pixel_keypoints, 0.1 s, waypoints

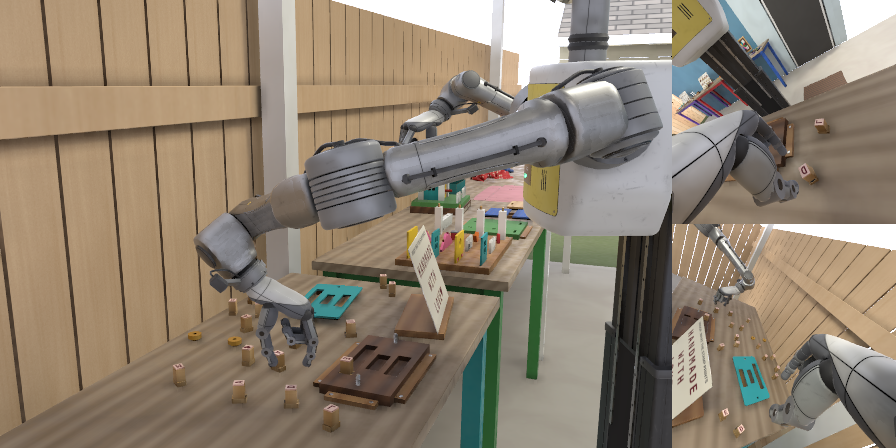R 206 -164 1695, -17 98 11, -87 -10 -49, 25, tips 14 22 134, 17 79 135, 7 47 80, -11 44 72. L -80 233 1111, 2 98 21, -100 2 -1, 25, tips 14 -22 134, 17 -80 136, 6 -47 80, -11 -43 71. Base. Camera 543, -1 -98 -21

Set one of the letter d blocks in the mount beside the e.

R585339500582408499571404501t501500500i500500500m500500500r500500500 L452612503442710505465710504t500500500i500501500m500500500r500499499 B500500500
